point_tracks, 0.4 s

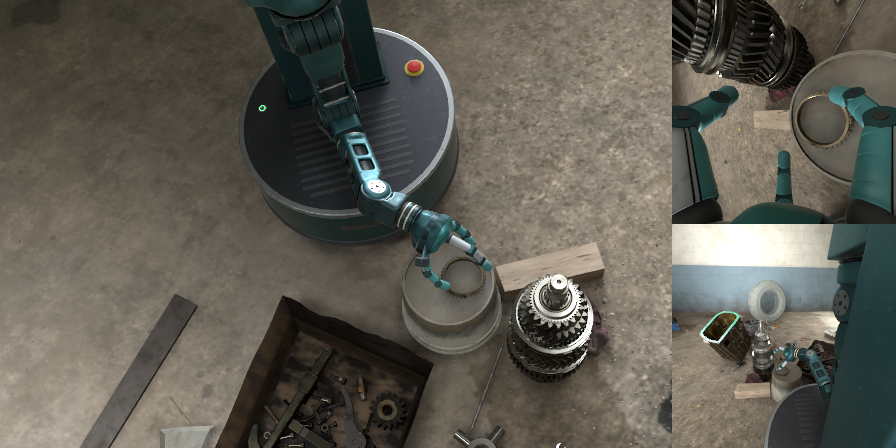R 277 84 1729, 71 60 38, -47 -1 88, 112, tips 0 -65 153, 56 32 153, -56 32 153. Camera 1909, -18 -40 -90
0: (427.7, 229.2, 1.684)
1: (484.8, 264.4, 1.671)
2: (447.0, 261.1, 1.787)
3: (0.000, -0.065, 0.153)
4: (0.056, 0.032, 0.153)
5: (-0.056, 0.032, 0.153)

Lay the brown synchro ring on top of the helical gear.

0: (427.5, 234.7, 1.706)
1: (484.3, 268.8, 1.693)
2: (446.9, 265.2, 1.810)
4: (0.056, 0.033, 0.153)
